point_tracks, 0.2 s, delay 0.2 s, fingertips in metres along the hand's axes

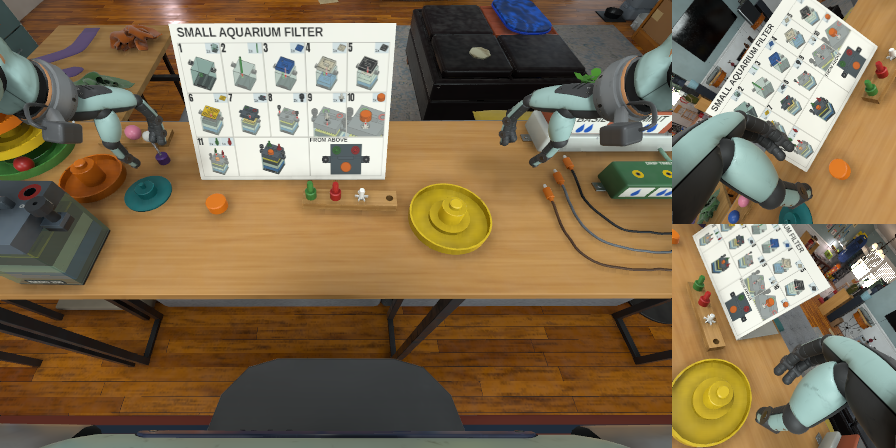R 267 -109 441, 0 54 84, -45 -75 49, 37, tips 13 15 104, 20 64 105, 5 64 105. L -274 -108 442, 0 54 84, -32 80 -51, 37, tips 13 -15 105, 20 -64 106, 5 -64 106. Base. Head 0 54. Camera 542, 0 -54 -84
0: (577.0, 65.3, 0.340)
1: (537.1, 159.8, 0.427)
2: (507.6, 134.7, 0.455)
3 thumb: (0.013, 0.015, 0.104)
4 index: (0.020, 0.064, 0.105)
5 middle: (0.005, 0.064, 0.105)
10: (86.9, 66.0, 0.341)
11: (130.8, 161.0, 0.427)
12: (156.1, 134.4, 0.456)
13 thumb: (0.013, -0.015, 0.105)
14 index: (0.020, -0.064, 0.106)
15 middle: (0.005, -0.064, 0.106)
base: (0.000, 0.000, 0.000)
head: (0.001, 0.951)

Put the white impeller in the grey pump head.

0: (576.4, 64.9, 0.339)
1: (536.6, 159.7, 0.426)
2: (507.2, 134.7, 0.454)
10: (85.9, 66.2, 0.341)
11: (129.9, 161.3, 0.427)
12: (155.4, 134.6, 0.456)
13 thumb: (0.013, -0.014, 0.105)
base: (0.006, -0.052, 0.000)
head: (-0.001, 0.949)
